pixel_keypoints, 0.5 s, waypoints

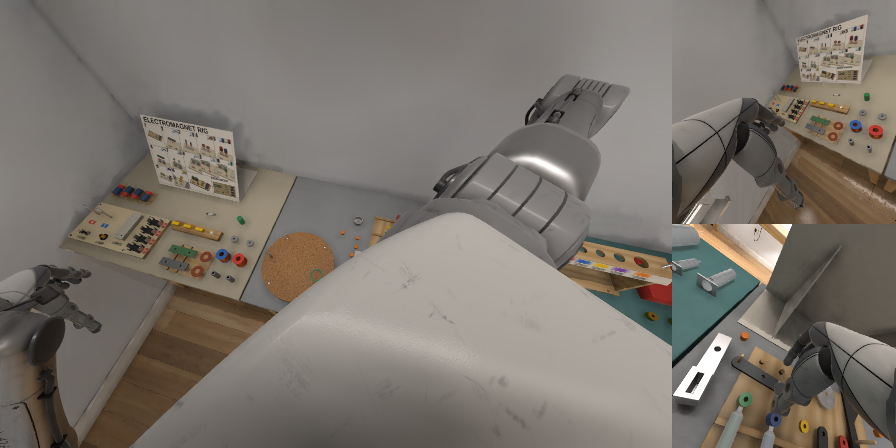R 384 144 830, 0 50 87, -36 81 -47, 18, tips 16 26 122, 18 74 123, 7 47 80, -11 44 72. L -479 144 431, 0 50 87, 69 62 -36, 104, tips 9 10 133, 25 -112 135, 6 -113 135, -11 -113 131. Base. Head -44 60. Camera 838, 0 -50 -87

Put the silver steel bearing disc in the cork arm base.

R613544546600558537598567543t500500500i500500500m500500499r500500500 L174585500262648501243576500 E501500
